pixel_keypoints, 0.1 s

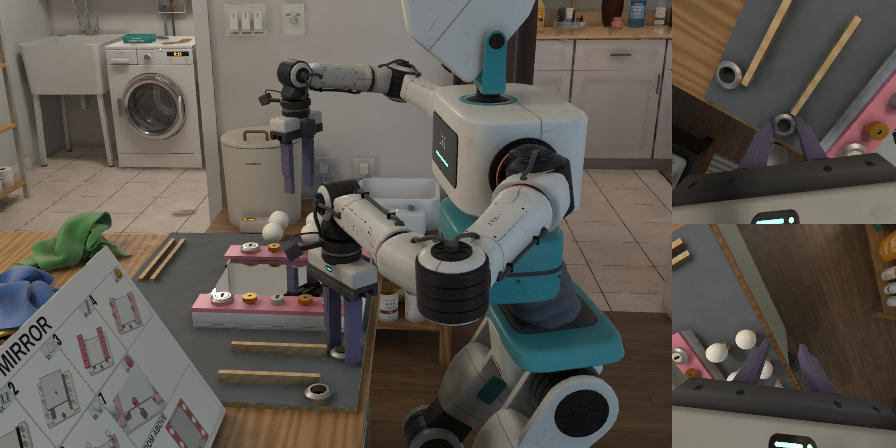R -87 -92 1779, 2 94 35, 63 -28 72, 54. L 12 206 1248, 2 94 35, -56 -28 78, 41. Base. Camera 651, -2 -94 -35

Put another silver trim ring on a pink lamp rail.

L505586500497675497516695502 B500500500
